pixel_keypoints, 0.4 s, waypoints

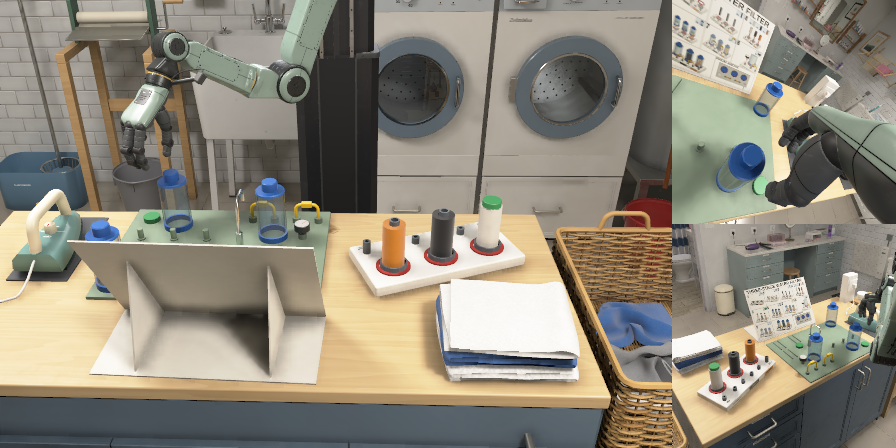R -435 -161 1616, 3 86 51, -54 44 -72, 62, tips 19 16 149, 31 96 149, 8 97 150, -13 48 80. Camera 1725, -2 -86 -51

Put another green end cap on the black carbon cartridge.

R298332508320393509292413507t500500500i500499500m500499500r500500499
